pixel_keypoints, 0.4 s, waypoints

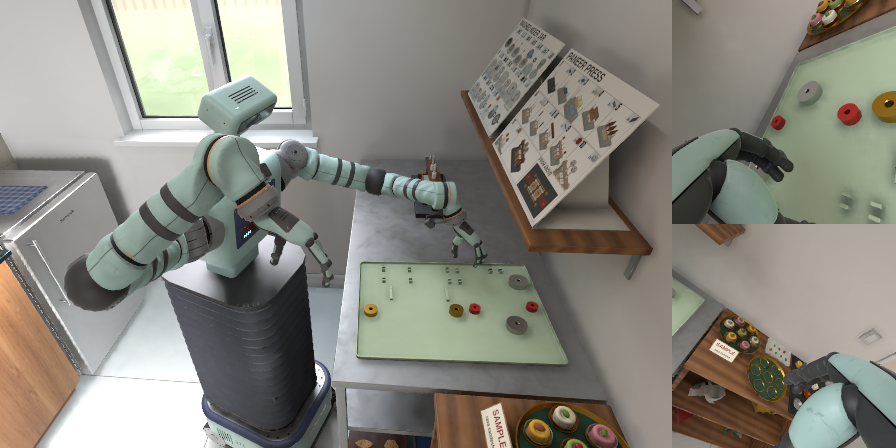R -57 71 670, 4 82 57, 90 23 -38, 81, tips 13 -10 103, 18 89 104, 3 90 105. L 378 101 1214, 4 82 57, -80 -32 51, 49, tips 13 -8 104, 20 -70 106, 6 -70 105. Base. Camera 874, -4 -82 -57

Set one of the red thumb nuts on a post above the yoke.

R457471499438553499491578499 L645564427626603437651625425t500501500i500500500m500500500 B500500500
